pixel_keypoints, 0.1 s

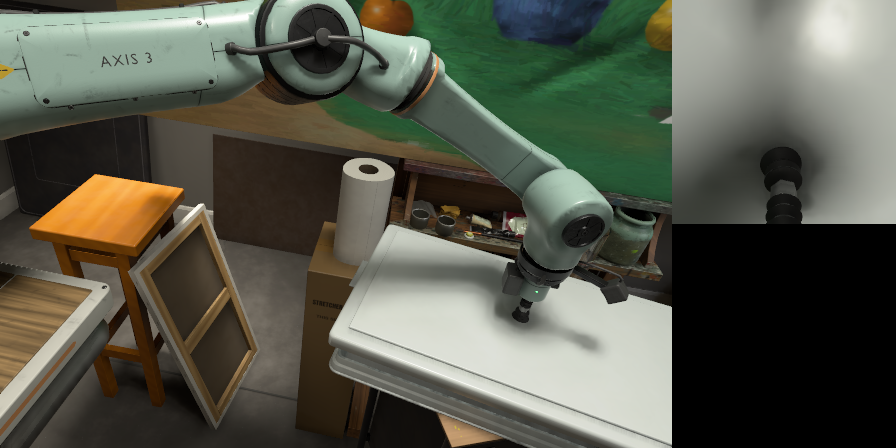R 276 140 676, -4 78 62, -26 59 -76, 0. Camera 1322, 10 -81 -58

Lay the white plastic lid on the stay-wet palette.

R706555507680633508681647509
